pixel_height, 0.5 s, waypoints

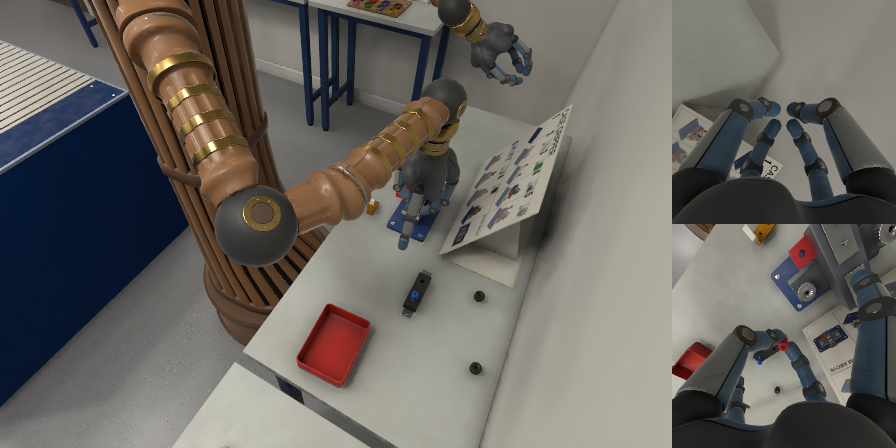R 195 690 611, 1 100 -1, 92 -1 -40, 8, tips 0 -14 178, 118 0 176, 0 14 178, -121 0 175. L 531 607 1055, 79 60 -8, 32 -29 90, 19, tips 0 19 179, 20 0 179, 0 -19 179, -19 0 179. Base. Camera 845, 0 78 63, 100 0 0

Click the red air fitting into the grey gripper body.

R407177153501511501492t500519488i498500500m500472481r502500501 L517073238t500501500i500501500m500500500r500500500 B500500500
